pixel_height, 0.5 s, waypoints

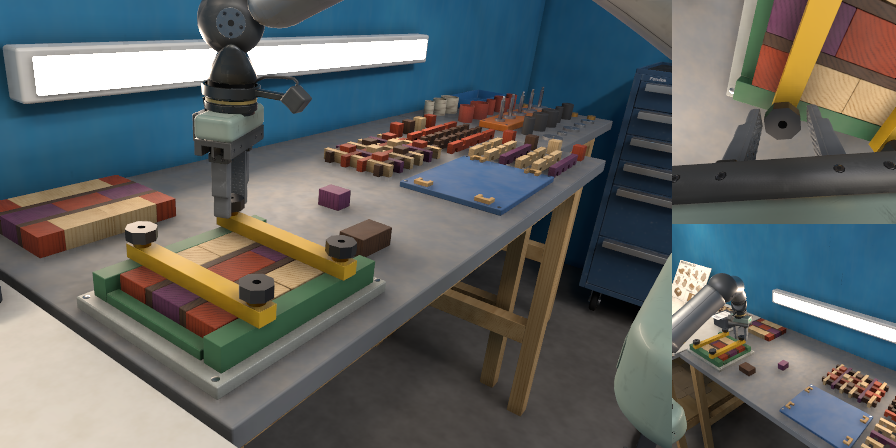R -118 268 702, 0 100 0, -23 0 -97, 44. Base. Camera 351, 3 38 92, 100 -7 0

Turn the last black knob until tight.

R230201082500505500456
